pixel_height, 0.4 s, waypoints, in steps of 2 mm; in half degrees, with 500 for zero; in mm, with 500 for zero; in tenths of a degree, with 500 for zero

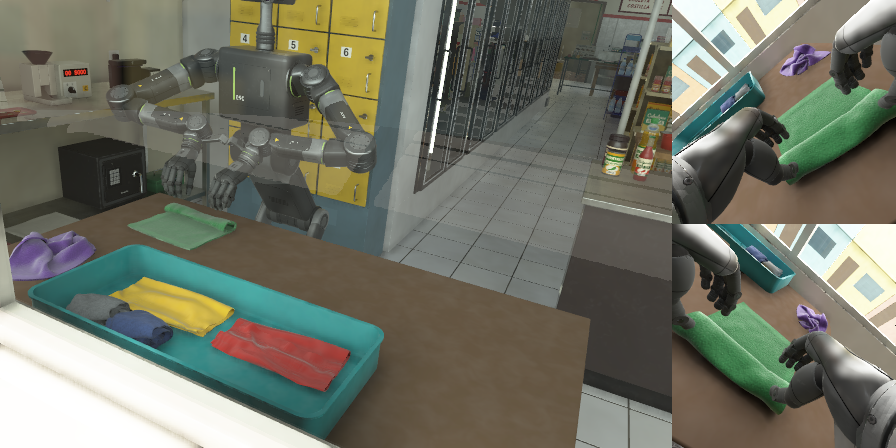R -422 584 1582, 1 98 -18, -33 -17 -93, 38, tips 15 20 125, 21 74 125, 4 73 126, -13 74 122, -28 75 109. L -291 583 1509, -15 98 -10, 58 17 80, 39, tips 15 -19 125, 21 -74 126, 4 -74 125, -13 -74 121, -28 -75 109. Base. Camera 1463, 3 38 92, 100 -9 0

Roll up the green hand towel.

R186196430493500504481t502518495i500490499m500495499r500496500l500497500 L223207431493499503492t500494499i500504500m500503500r500503500l500503500
